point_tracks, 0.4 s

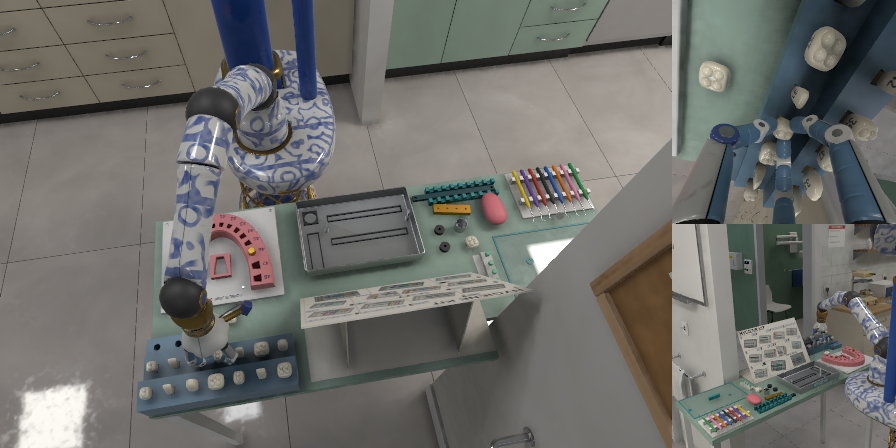R -249 274 956, 2 61 79, 5 79 -61, 18, tips 0 -17 146, 14 8 146, -15 8 146. Base. Camera 1030, 0 -50 -87
0: (202.4, 329.0, 0.861)
1: (217.7, 344.6, 0.968)
2: (215.7, 362.0, 0.945)
3: (0.000, -0.017, 0.146)
4: (0.014, 0.008, 0.146)
5: (-0.015, 0.008, 0.146)
base: (0.000, 0.000, 0.000)

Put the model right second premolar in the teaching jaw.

0: (200.9, 326.9, 0.851)
1: (216.1, 346.5, 0.953)
2: (215.0, 356.7, 0.939)
3: (0.000, -0.007, 0.142)
4: (0.001, 0.000, 0.139)
5: (-0.003, 0.002, 0.140)
